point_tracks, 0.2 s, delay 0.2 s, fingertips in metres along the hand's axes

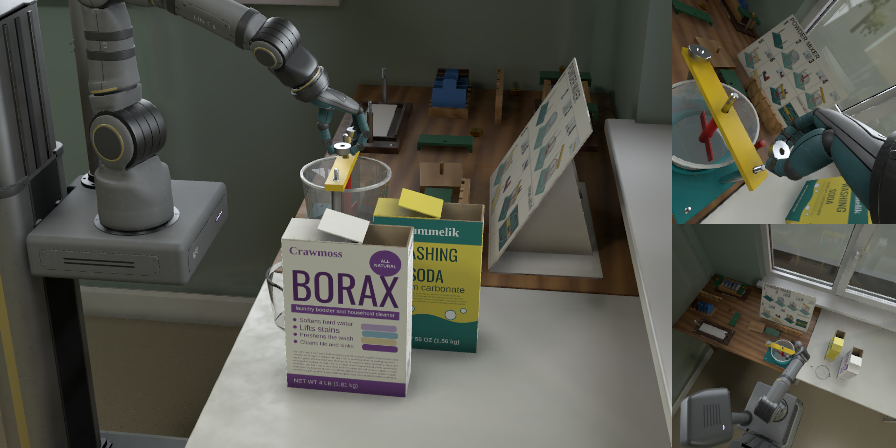R 10 -128 1707, 2 91 42, 98 -10 18, 21, tips 13 22 104, 18 56 105, 4 56 105. Base. Camera 821, -1 -91 -42
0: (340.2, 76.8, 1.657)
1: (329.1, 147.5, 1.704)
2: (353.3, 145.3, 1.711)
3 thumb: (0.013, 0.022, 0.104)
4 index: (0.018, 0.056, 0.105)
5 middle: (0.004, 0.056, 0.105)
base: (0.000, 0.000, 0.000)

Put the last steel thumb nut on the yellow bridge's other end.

0: (333.3, 76.6, 1.648)
1: (326.8, 147.3, 1.696)
2: (342.2, 145.8, 1.701)
3 thumb: (0.014, 0.041, 0.098)
4 index: (0.017, 0.046, 0.102)
5 middle: (0.004, 0.049, 0.103)
